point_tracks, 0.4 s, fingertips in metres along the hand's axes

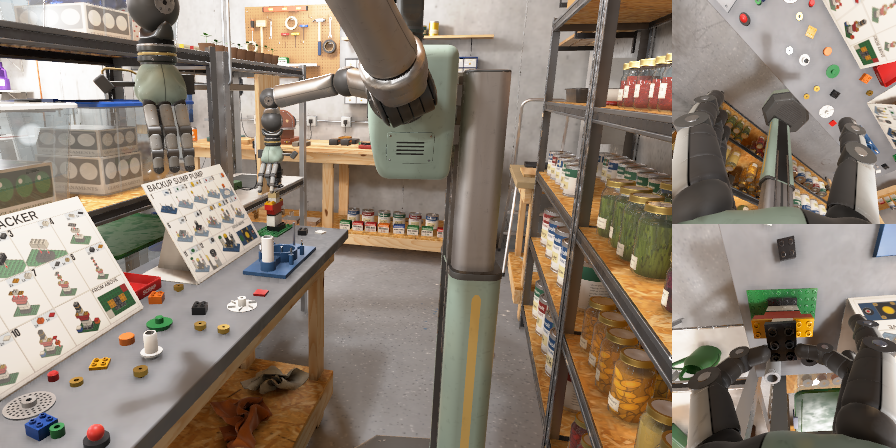R -227 -140 1841, 0 97 23, -26 23 -94, 25, tips 0 -23 129, 23 78 145, 0 19 131, -23 78 145. L -282 -111 832, -1 97 26, -47 -23 85, 126, tips 0 76 145, 23 -74 147, 0 -74 147, -23 -74 147. Base. Camera 502, 1 -97 -25
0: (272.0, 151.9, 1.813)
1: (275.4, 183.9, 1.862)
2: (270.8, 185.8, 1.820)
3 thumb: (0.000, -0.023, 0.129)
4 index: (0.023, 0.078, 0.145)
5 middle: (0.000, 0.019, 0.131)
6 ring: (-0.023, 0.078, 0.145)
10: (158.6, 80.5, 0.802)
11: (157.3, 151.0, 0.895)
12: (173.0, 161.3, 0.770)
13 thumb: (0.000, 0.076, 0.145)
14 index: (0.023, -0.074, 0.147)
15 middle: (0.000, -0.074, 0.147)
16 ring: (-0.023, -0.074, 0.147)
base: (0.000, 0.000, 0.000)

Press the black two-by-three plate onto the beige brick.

0: (272.1, 152.5, 1.814)
1: (274.6, 184.8, 1.856)
2: (271.4, 186.1, 1.827)
3 thumb: (0.000, -0.015, 0.125)
5 middle: (0.000, 0.005, 0.123)
10: (158.5, 80.5, 0.801)
11: (157.3, 151.0, 0.895)
12: (173.0, 161.3, 0.770)
